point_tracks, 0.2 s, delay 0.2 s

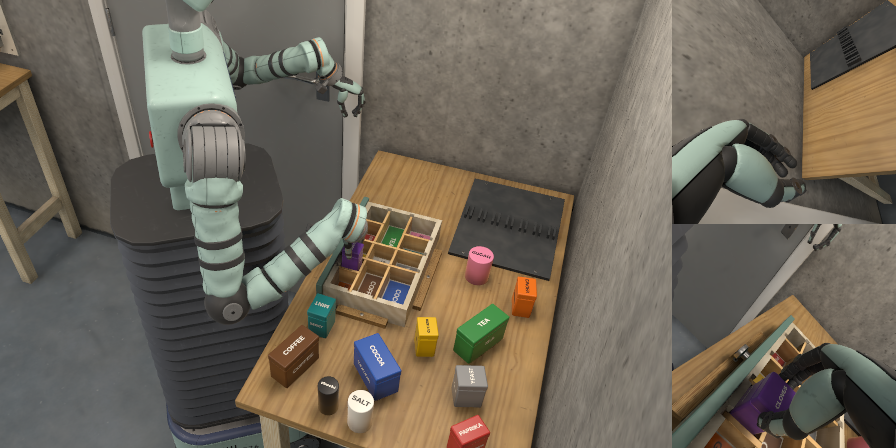R 39 56 1484, -3 73 68, 36 -63 69, 33, tips 13 17 105, 18 62 106, 3 63 105. L 40 -303 1732, -1 73 68, -97 16 -19, 13, tips 13 -26 105, 18 -52 106, 3 -52 105. Base. Camera 1136, 1 -74 -68
0: (354.5, 208.8, 1.402)
1: (347.9, 254.8, 1.465)
2: (355.7, 239.8, 1.502)
3: (0.013, 0.017, 0.105)
4: (0.018, 0.062, 0.106)
5: (0.003, 0.063, 0.105)
10: (350.6, 72.1, 1.651)
11: (343.6, 112.4, 1.729)
12: (355.5, 110.9, 1.735)
13: (0.013, -0.026, 0.105)
14: (0.018, -0.052, 0.106)
15: (0.003, -0.052, 0.105)
base: (0.000, 0.000, 0.000)

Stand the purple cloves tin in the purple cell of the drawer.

0: (354.1, 215.0, 1.414)
1: (348.8, 258.2, 1.483)
2: (354.4, 247.4, 1.509)
3: (0.015, 0.031, 0.102)
4: (0.018, 0.054, 0.104)
5: (0.003, 0.059, 0.104)
10: (350.6, 72.1, 1.651)
11: (343.6, 112.5, 1.729)
12: (355.5, 110.9, 1.735)
14: (0.018, -0.051, 0.106)
